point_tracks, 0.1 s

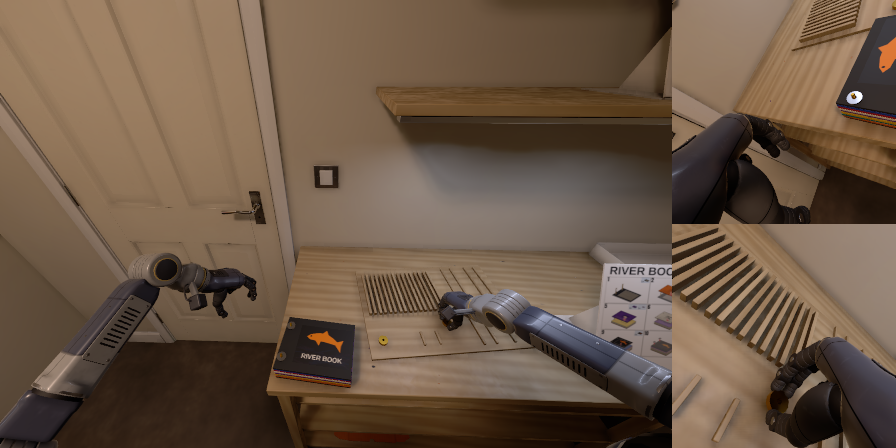R 330 286 700, 0 82 57, -7 -57 82, 18, tips 15 29 124, 24 61 125, 7 62 125, -10 41 58, -21 40 52. L -267 218 645, 0 82 57, -68 42 -60, 63, tips 15 -8 124, 23 -86 125, 6 -86 125, -10 -40 66, -21 -39 59. Base. Camera 665, 0 -82 -57
0: (458.6, 293.2, 0.632)
1: (449.6, 325.6, 0.685)
2: (443.8, 314.1, 0.715)
3: (0.015, 0.029, 0.124)
4: (0.024, 0.061, 0.125)
5: (0.007, 0.062, 0.125)
6: (-0.010, 0.041, 0.058)
7: (-0.021, 0.040, 0.052)
10: (225.4, 272.0, 0.577)
11: (222.4, 313.0, 0.620)
12: (250.8, 293.8, 0.671)
13: (0.015, -0.008, 0.124)
14: (0.023, -0.086, 0.125)
15: (0.006, -0.086, 0.125)
16: (-0.010, -0.040, 0.066)
17: (-0.021, -0.039, 0.059)
base: (0.000, 0.000, 0.000)

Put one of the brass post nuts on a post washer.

0: (451.5, 287.4, 0.616)
1: (441.9, 318.6, 0.675)
2: (437.9, 311.6, 0.694)
3: (0.017, 0.044, 0.120)
4: (0.023, 0.053, 0.123)
5: (0.006, 0.054, 0.122)
6: (-0.010, 0.042, 0.056)
10: (225.5, 272.0, 0.577)
11: (222.5, 312.9, 0.620)
12: (250.8, 293.8, 0.670)
